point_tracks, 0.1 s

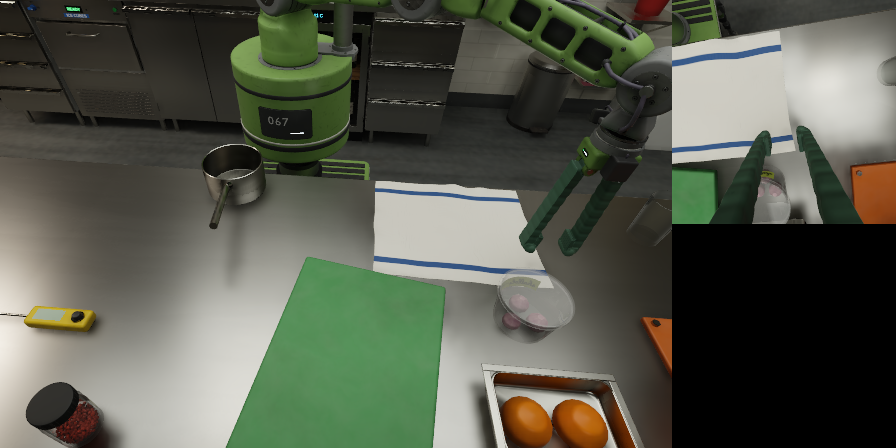R 412 33 733, -5 70 71, 100 9 -2, 52. Camera 611, 2 -70 -71
0: (580.1, 193.4, 0.647)
1: (529.8, 238.6, 0.733)
2: (567.2, 241.9, 0.732)

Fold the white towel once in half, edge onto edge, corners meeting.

0: (579.6, 193.6, 0.647)
1: (529.5, 238.8, 0.733)
2: (567.0, 242.1, 0.732)
